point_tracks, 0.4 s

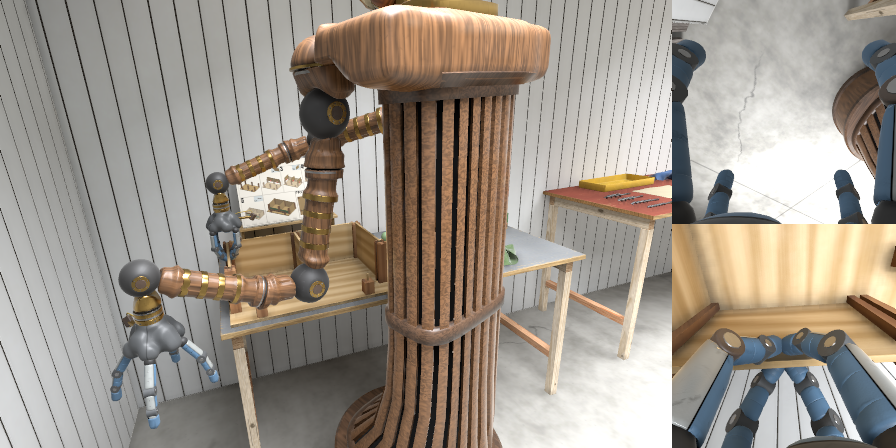R -412 123 1427, 7 96 28, -51 27 -82, 10, tips 0 -14 177, 12 -4 176, -2 15 177, -14 4 177. L -408 386 892, 7 95 29, -20 -28 94, 195, tips 0 110 179, 110 0 179, 0 -110 179, -110 0 179. Base. Camera 683, -7 -95 -30
0: (223.2, 225.1, 1.394)
1: (230.7, 253.7, 1.439)
2: (224.9, 256.4, 1.415)
3: (0.000, -0.014, 0.177)
4: (0.012, -0.004, 0.176)
5: (-0.002, 0.015, 0.177)
6: (-0.014, 0.004, 0.177)
10: (154.6, 340.9, 0.856)
11: (174.4, 356.3, 0.993)
12: (153.4, 418.5, 0.791)
13: (0.000, 0.110, 0.179)
14: (0.110, 0.000, 0.179)
15: (0.000, -0.110, 0.179)
16: (-0.110, 0.000, 0.179)
base: (0.000, 0.000, 0.000)

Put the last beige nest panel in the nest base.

0: (223.2, 225.4, 1.394)
1: (231.3, 253.6, 1.442)
2: (224.2, 256.9, 1.412)
3: (0.000, -0.019, 0.177)
4: (0.018, -0.003, 0.176)
5: (-0.001, 0.020, 0.176)
6: (-0.019, 0.003, 0.177)
10: (154.7, 341.0, 0.857)
11: (174.4, 356.4, 0.993)
12: (153.3, 418.6, 0.791)
